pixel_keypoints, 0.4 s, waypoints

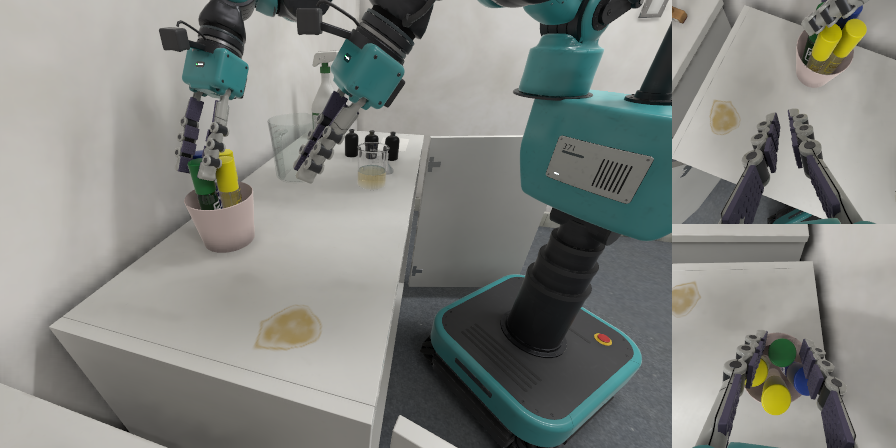R -213 -93 469, -25 96 11, -84 -28 46, 43. L -38 -81 419, -53 72 45, -26 -64 72, 13. Camera 1123, -2 -85 -53

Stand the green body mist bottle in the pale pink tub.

R384250509371371501351360513 L497301512448408510452426511
